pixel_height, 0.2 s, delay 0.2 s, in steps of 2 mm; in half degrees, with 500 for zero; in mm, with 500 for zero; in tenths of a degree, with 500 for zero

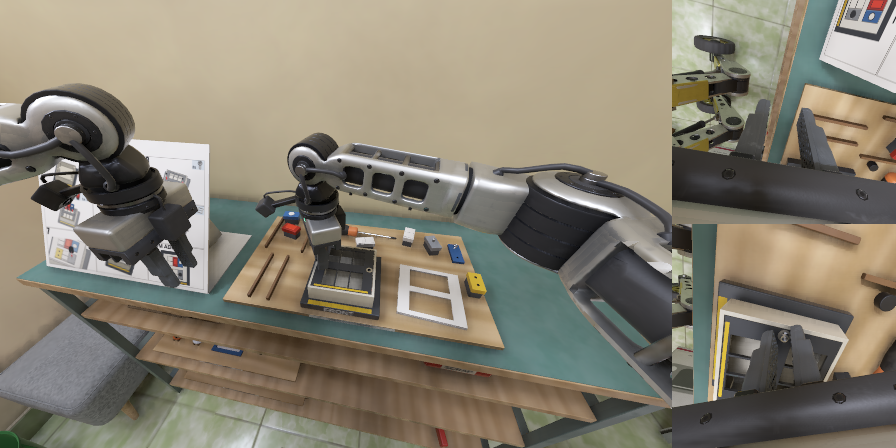R -30 331 313, 0 100 1, -30 -1 95, 15. L -239 263 228, -1 100 0, 18 0 98, 28. Base. Camera 1205, 0 61 79, 100 0 0

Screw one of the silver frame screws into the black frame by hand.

R320258437500389500500 L178268471 B500500500
